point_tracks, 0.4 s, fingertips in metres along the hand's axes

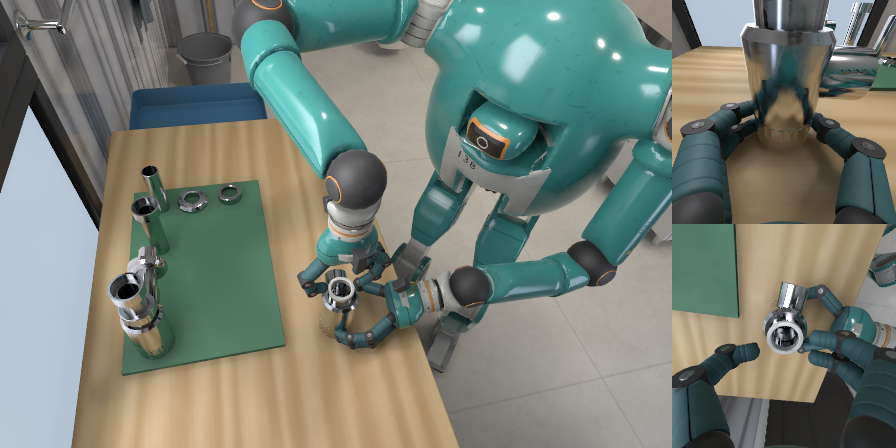R 9 96 709, -7 64 77, 91 -27 30, 48, tips 0 -33 130, 12 32 131, -12 32 131. L 9 168 800, -97 24 5, -16 -77 62, 54, tips 0 36 145, 12 -36 146, -12 -35 146. Base. Camera 1508, 7 -63 -77
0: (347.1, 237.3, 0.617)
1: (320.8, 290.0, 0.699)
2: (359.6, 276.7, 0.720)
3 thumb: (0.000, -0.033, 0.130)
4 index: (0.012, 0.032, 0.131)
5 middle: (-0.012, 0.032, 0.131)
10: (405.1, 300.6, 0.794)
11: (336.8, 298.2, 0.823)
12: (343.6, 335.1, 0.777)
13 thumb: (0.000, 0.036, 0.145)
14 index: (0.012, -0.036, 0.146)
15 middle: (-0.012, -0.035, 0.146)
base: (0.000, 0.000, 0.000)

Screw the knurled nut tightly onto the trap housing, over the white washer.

0: (348.8, 230.0, 0.605)
1: (321.5, 284.5, 0.687)
2: (361.4, 271.0, 0.708)
4 index: (0.012, 0.033, 0.131)
10: (405.3, 300.7, 0.794)
11: (337.6, 301.6, 0.818)
12: (343.1, 331.1, 0.781)
13 thumb: (0.000, -0.002, 0.131)
14 index: (0.012, -0.004, 0.136)
15 middle: (-0.012, -0.005, 0.138)
